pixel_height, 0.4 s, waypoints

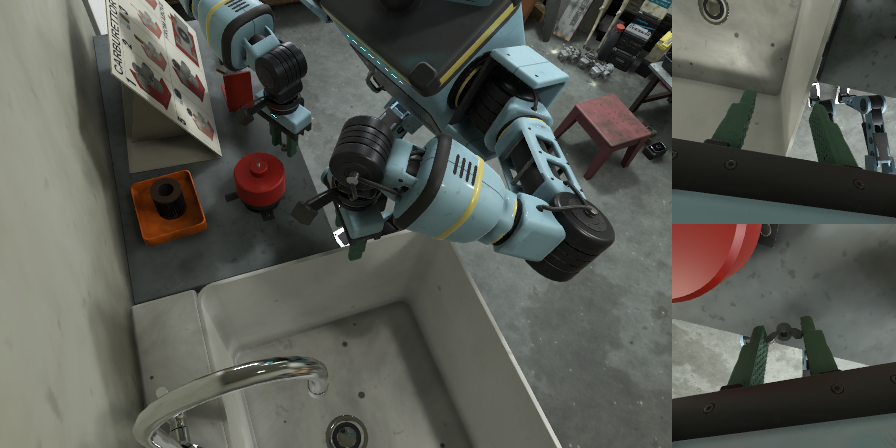R -57 833 710, 0 100 0, -75 0 66, 33. L 64 701 414, 0 100 0, -32 0 95, 54. Base. Camera 878, 5 85 53, 100 -6 0

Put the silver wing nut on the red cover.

R277125127500500500490 L348235177499500500500 B500500500
